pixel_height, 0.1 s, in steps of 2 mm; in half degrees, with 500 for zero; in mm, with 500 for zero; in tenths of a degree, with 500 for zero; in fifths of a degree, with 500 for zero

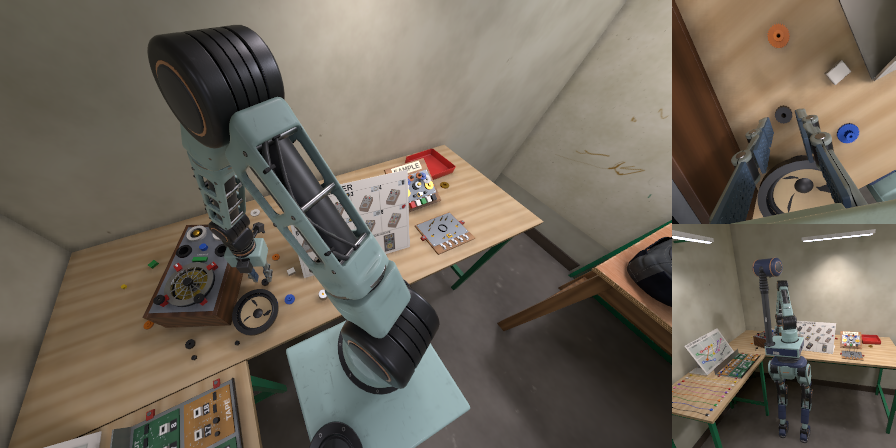R -246 691 319, 0 100 0, 100 0 3, 33. Base. Head -24 52. Camera 1548, 0 79 61, 100 0 0

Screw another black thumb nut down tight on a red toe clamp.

R261276428500500500500 B500500500 E500500
